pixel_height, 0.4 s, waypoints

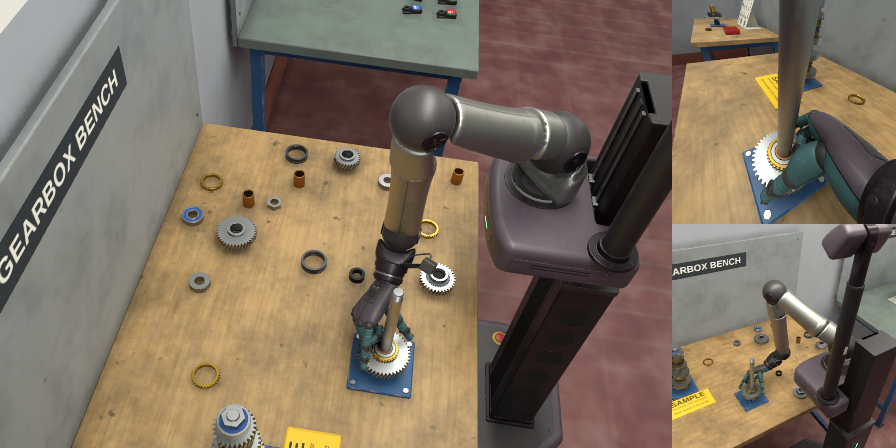R 173 1168 673, 31 84 -45, -80 -2 -60, 72, tips 15 -13 123, 15 106 124, 6 44 74, -10 40 66, -22 39 59. Base. Camera 1236, 5 76 65, 100 -6 0

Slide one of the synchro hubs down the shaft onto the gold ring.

R376326110500501500485t500510501i500490502m500500501r500500501l500500500
